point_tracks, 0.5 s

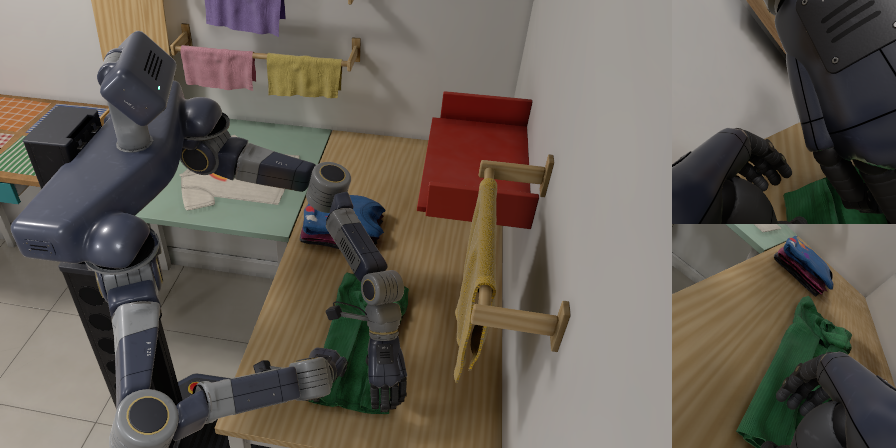R -36 346 1343, 1 72 70, 20 -68 70, 41, tips 15 19 125, 21 75 125, 4 75 125, -13 74 122, -28 77 109. L 86 358 1328, 0 73 69, -6 -69 73, 40, tips 15 -19 124, 21 -74 125, 4 -75 126, -12 -75 121, -27 -77 109. Base. Camera 1982, 0 -77 -64
0: (316.5, 351.7, 1.260)
1: (315.2, 396.2, 1.322)
2: (321.5, 371.8, 1.364)
3: (0.015, 0.019, 0.125)
4: (0.021, 0.075, 0.125)
5: (0.004, 0.075, 0.125)
6: (-0.013, 0.074, 0.122)
7: (-0.028, 0.077, 0.109)
10: (378.1, 358.9, 1.246)
11: (374.2, 379.1, 1.350)
12: (377.1, 404.1, 1.306)
13: (0.015, -0.019, 0.124)
14: (0.021, -0.074, 0.125)
15: (0.004, -0.075, 0.126)
16: (-0.012, -0.075, 0.121)
17: (-0.027, -0.077, 0.109)
base: (0.000, 0.000, 0.000)

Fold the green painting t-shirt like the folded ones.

0: (316.4, 359.7, 1.278)
1: (315.5, 403.5, 1.339)
2: (321.7, 379.2, 1.382)
5: (0.004, 0.075, 0.126)
6: (-0.013, 0.075, 0.122)
10: (376.8, 368.1, 1.262)
11: (373.0, 387.3, 1.366)
12: (375.9, 412.5, 1.322)
13: (0.015, -0.018, 0.124)
14: (0.021, -0.075, 0.125)
